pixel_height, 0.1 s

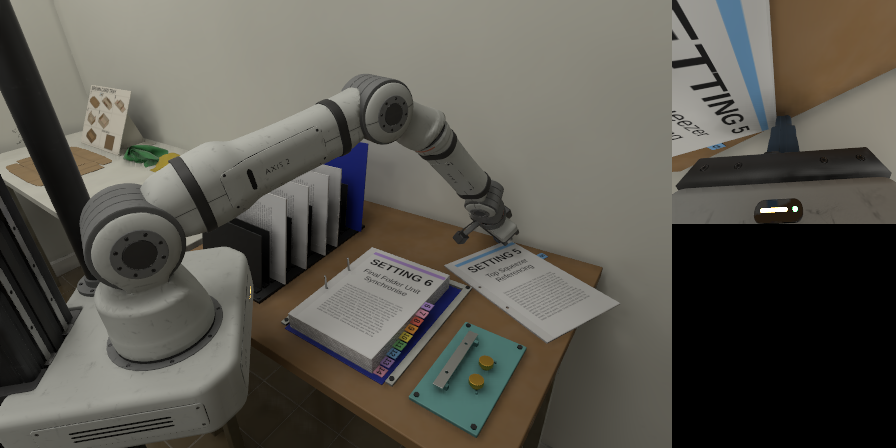R 372 600 933, 39 78 49, -52 -26 82, 0. Base. Camera 609, -4 49 87, 100 8 0

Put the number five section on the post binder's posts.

R507238009500507499500 B500500500
